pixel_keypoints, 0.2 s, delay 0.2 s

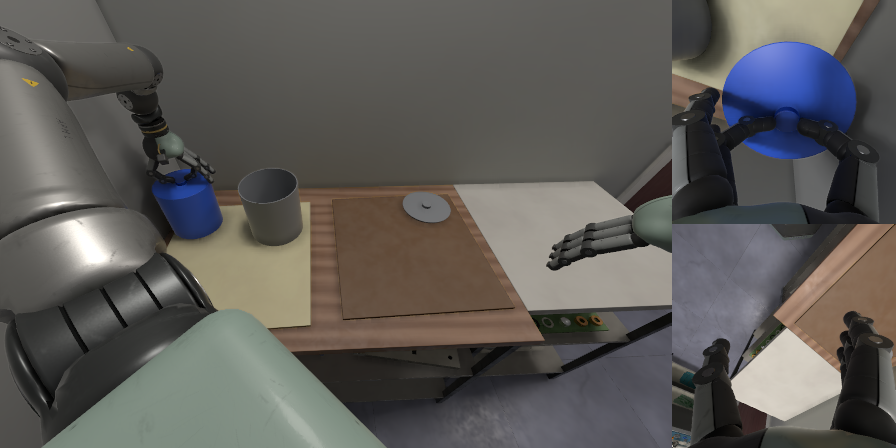R 415 81 379, 0 70 71, -76 -46 45, 126, tips 0 -75 145, 23 74 147, 0 74 147, -23 74 147. L -451 -127 752, 0 70 71, -93 26 -26, 22, tips 0 24 130, 23 -78 145, 0 -16 133, -23 -86 142. Base. Head 40 45. Camera 630, 0 -70 -71

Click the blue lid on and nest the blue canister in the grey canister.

R857495499846626500722544499t500500500i500500500m500500500r500500500 L325374492340433496350430491t500483489i500500500m500527479r500500500 B500500500 E499500
